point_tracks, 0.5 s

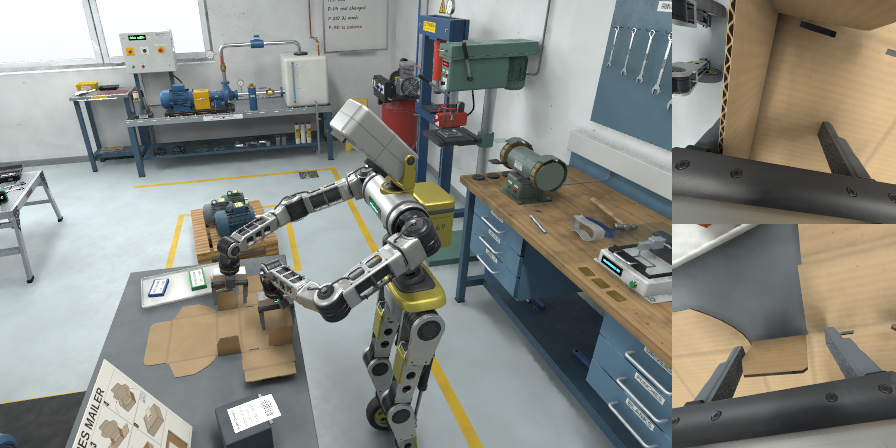R -367 265 1633, -8 90 43, 97 -3 26, 90. L -191 326 1550, 3 89 46, -97 14 -21, 83. Base. Camera 1007, -3 -89 -46
0: (228.6, 269.6, 1.581)
1: (212.6, 300.5, 1.618)
2: (245.2, 298.1, 1.647)
10: (273.8, 292.3, 1.495)
11: (261.2, 325.1, 1.539)
12: (292.5, 319.4, 1.561)
base: (0.000, 0.000, 0.000)

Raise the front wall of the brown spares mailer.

0: (230.6, 268.9, 1.585)
1: (214.6, 299.4, 1.624)
2: (247.1, 297.5, 1.650)
10: (272.8, 295.7, 1.499)
11: (261.6, 328.6, 1.544)
12: (292.8, 321.9, 1.565)
